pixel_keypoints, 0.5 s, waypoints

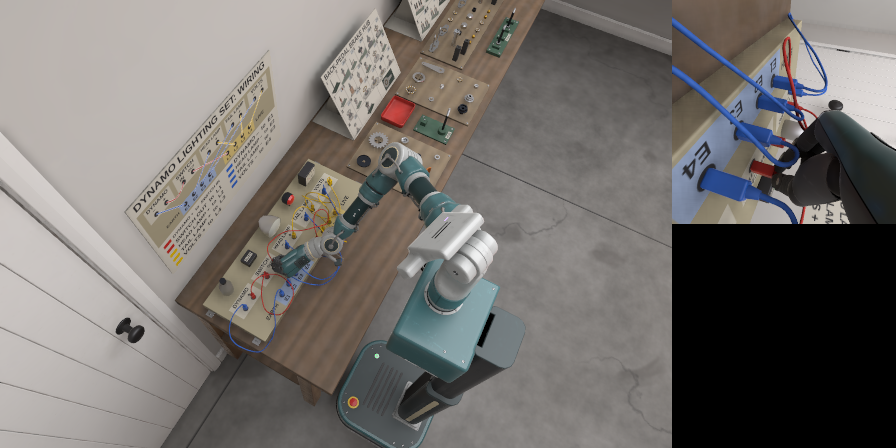R -200 128 1557, -77 -8 64, -44 79 -43, 0, tips 12 39 125, 16 53 126, 6 43 66, -9 40 59, -21 40 53. Base. Camera 1482, 2 -46 -89

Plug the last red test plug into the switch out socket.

R464564499440553500437560501t504502497i501499498m500500504r500500502l500501503 B500500500
